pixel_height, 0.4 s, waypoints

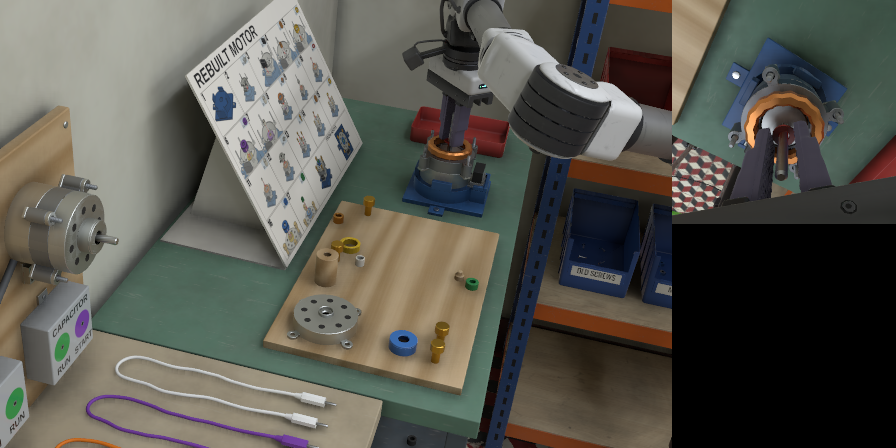R 234 631 1314, 0 100 0, -49 0 87, 19. Camera 737, 4 53 85, 100 -8 0

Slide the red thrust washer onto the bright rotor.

R449143089500500500497
